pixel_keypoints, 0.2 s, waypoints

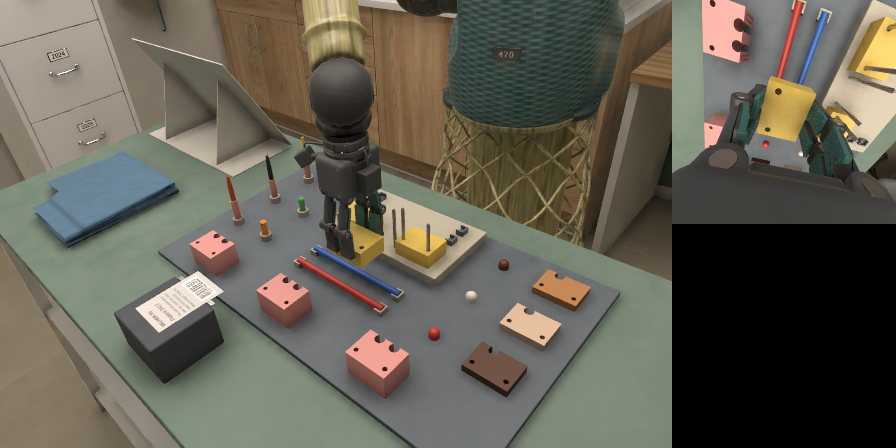R 29 16 813, 10 81 58, 70 -47 54, 54. Base. Camera 618, -10 -81 -58

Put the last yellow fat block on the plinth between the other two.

R524366521515482525542455517
